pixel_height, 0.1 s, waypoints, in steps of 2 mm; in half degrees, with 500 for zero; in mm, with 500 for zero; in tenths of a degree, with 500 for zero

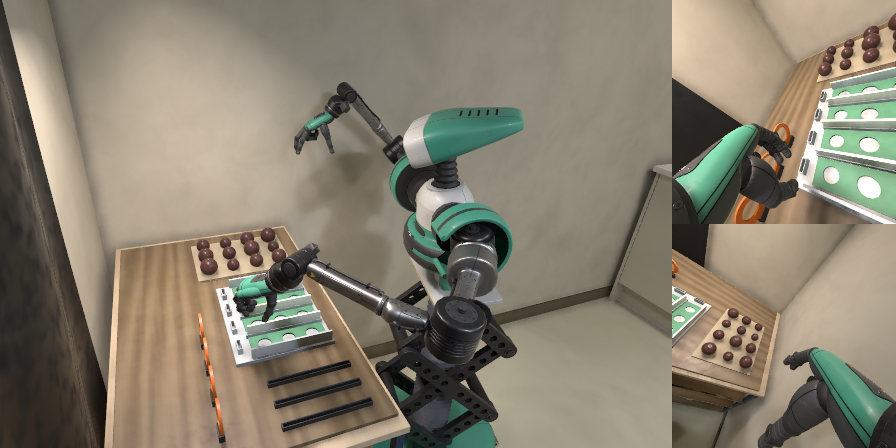R -53 489 1519, 0 100 0, -99 0 -12, 96, tips 15 -12 123, 23 106 124, 6 106 125, -10 40 67, -21 39 60. L -161 682 860, -9 100 5, 91 10 -41, 30, tips 15 -24 125, 24 -69 125, 6 -69 125, -10 -41 66, -21 -39 59. Base. Camera 1681, 2 45 89, 100 -4 0

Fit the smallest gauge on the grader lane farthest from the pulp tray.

R314150595t500500500i500500500m500500500r500500500l501500500 L250316500500482500501t500500499i499499501m500500500r500500500l500500501 B500500499
